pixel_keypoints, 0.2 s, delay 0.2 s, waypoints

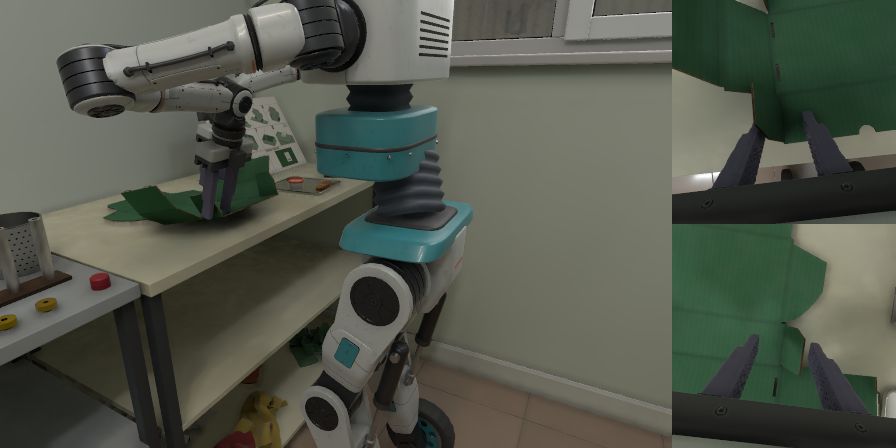R -356 -131 1271, -26 85 46, 48 -30 82, 64. L -274 -34 1008, -26 85 46, 48 -30 82, 48. Base. Camera 1143, -1 -94 -33

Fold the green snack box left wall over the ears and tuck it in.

R382374502367436501387427501 L386402501390468499369480499 B500500500
